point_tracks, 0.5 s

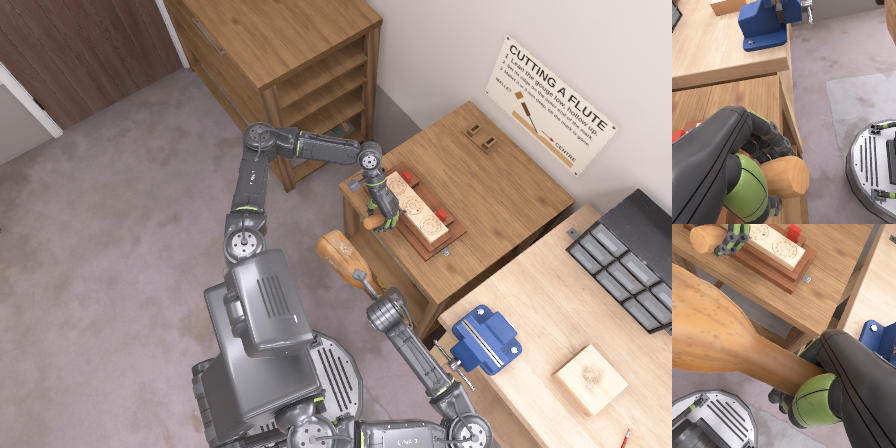R 105 218 1275, -36 41 84, 74 -43 53, 0, tips 13 51 118, 20 40 121, 5 35 117, -11 44 118, -27 47 108. L 111 2 1429, -29 59 75, -80 -58 15, 26, tips -11 -22 119, 22 -60 124, 5 -67 125, -12 -72 122, -26 -67 109. Base. Camera 2278, -2 -42 -91
0: (396.2, 292.8, 1.175)
1: (372.3, 308.1, 1.270)
2: (377.6, 304.2, 1.281)
3: (0.013, 0.051, 0.118)
4: (0.020, 0.040, 0.121)
5: (0.005, 0.035, 0.117)
6: (-0.011, 0.044, 0.118)
7: (-0.027, 0.047, 0.108)
10: (387.8, 198.0, 1.339)
11: (366.4, 219.3, 1.433)
12: (379.2, 228.4, 1.426)
13: (-0.011, -0.022, 0.119)
14: (0.022, -0.060, 0.124)
15: (0.005, -0.067, 0.125)
16: (-0.012, -0.072, 0.122)
17: (-0.026, -0.067, 0.109)
base: (0.000, 0.000, 0.000)

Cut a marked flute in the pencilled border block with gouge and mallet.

0: (397.0, 293.3, 1.173)
1: (372.4, 307.7, 1.269)
2: (377.6, 303.8, 1.279)
3: (0.019, 0.079, 0.102)
4: (0.017, 0.019, 0.108)
5: (0.005, 0.035, 0.118)
6: (-0.011, 0.043, 0.119)
10: (387.3, 197.6, 1.340)
11: (367.8, 220.3, 1.432)
12: (376.6, 226.5, 1.428)
13: (0.002, -0.057, 0.110)
14: (0.020, -0.047, 0.119)
15: (0.005, -0.057, 0.121)
16: (-0.011, -0.066, 0.121)
17: (-0.025, -0.063, 0.109)
